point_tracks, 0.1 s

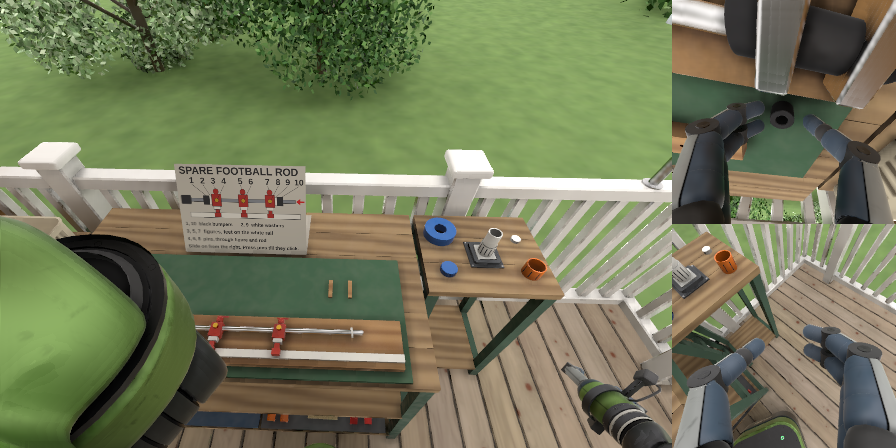R 514 317 595, 52 12 85, 69 53 -50, 42, tips 0 -30 145, 12 29 147, -12 29 146. L -755 222 883, -2 52 85, -100 5 -5, 42, tips 0 30 145, 12 -29 146, -12 -29 146. Base. Head 29 47. Camera 837, 0 -68 -73
0: (610.8, 407.5, 0.494)
1: (577.8, 371.3, 0.611)
2: (613.0, 396.2, 0.580)
3: (0.000, -0.030, 0.145)
4: (0.012, 0.029, 0.147)
5: (-0.012, 0.029, 0.146)
10: (44.2, 284.8, 0.781)
11: (66.3, 299.5, 0.882)
12: (88.3, 298.3, 0.884)
13: (0.000, 0.030, 0.145)
14: (0.012, -0.029, 0.146)
15: (-0.012, -0.029, 0.146)
base: (0.000, 0.000, 0.000)
head: (0.498, 0.819)

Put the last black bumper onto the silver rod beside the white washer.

0: (610.8, 407.5, 0.494)
1: (577.7, 371.2, 0.611)
2: (613.2, 396.3, 0.580)
4: (0.012, 0.029, 0.146)
10: (45.8, 286.1, 0.784)
11: (67.6, 300.6, 0.885)
12: (89.5, 299.3, 0.888)
15: (-0.012, -0.030, 0.146)
